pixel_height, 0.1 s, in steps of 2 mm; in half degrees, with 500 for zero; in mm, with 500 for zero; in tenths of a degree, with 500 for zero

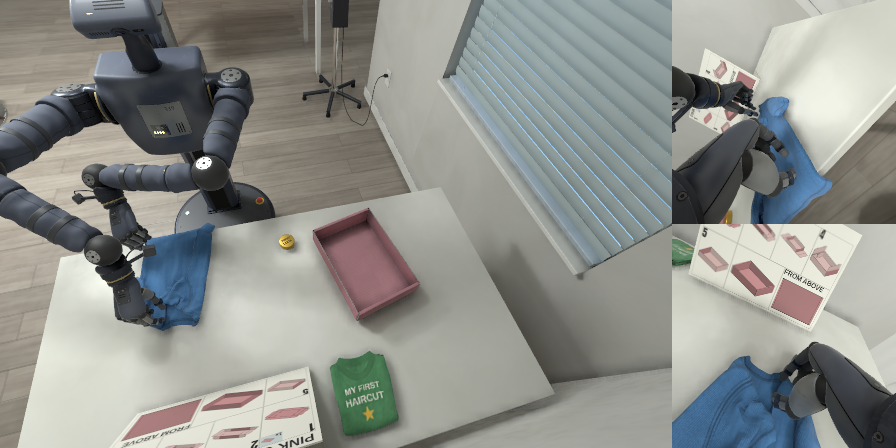R -434 854 235, 25 97 2, 19 -3 -98, 9, tips 15 29 125, 15 64 125, 7 44 73, -10 40 65, -21 40 59. L -547 858 454, 37 93 2, -14 3 99, 9, tips 14 -29 124, 15 -64 125, 7 -43 74, -10 -40 66, -22 -39 60. Base. Camera 1677, 4 85 53, 100 -5 0

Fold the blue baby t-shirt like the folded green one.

R155312413501496496500t500500500i499501501m499500501r499500501l500499500 L145241410500500500501t501501500i500499500m500500500r500500500l500500500 B500500500
